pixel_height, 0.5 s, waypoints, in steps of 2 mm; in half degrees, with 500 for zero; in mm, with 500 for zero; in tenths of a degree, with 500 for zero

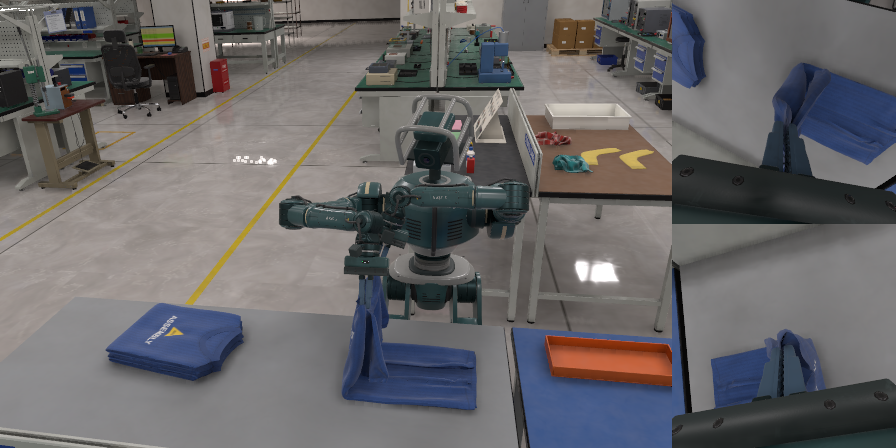R 40 789 1254, -9 87 -48, -98 1 19, 3. L 84 788 1458, -35 91 -21, 93 32 -17, 4. Base. Camera 1875, -2 41 91, 100 4 0

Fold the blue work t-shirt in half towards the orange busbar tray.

R382314528504500501503 L392274528503501498502
